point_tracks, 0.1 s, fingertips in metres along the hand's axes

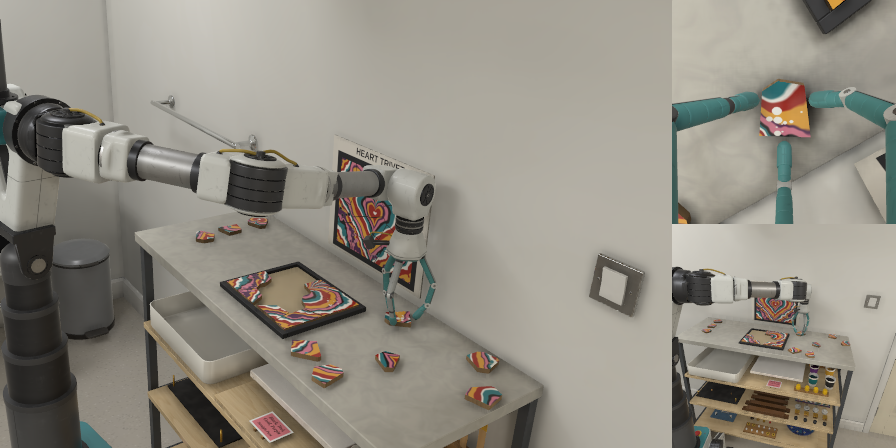R 142 199 1555, -5 92 38, 50 -31 81, 55, tips 0 -33 199, 29 17 199, -29 17 199. Base. Camera 792, 6 -92 -38
0: (404.2, 264.0, 1.509)
1: (392.0, 319.8, 1.525)
2: (406.2, 306.0, 1.585)
3 thumb: (0.000, -0.033, 0.199)
4 index: (0.029, 0.017, 0.199)
5 middle: (-0.029, 0.017, 0.199)
base: (0.000, 0.000, 0.000)

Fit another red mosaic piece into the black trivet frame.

0: (404.2, 263.9, 1.509)
1: (392.3, 319.6, 1.526)
2: (406.0, 306.2, 1.584)
3 thumb: (0.000, -0.031, 0.199)
4 index: (0.027, 0.016, 0.199)
5 middle: (-0.027, 0.016, 0.199)
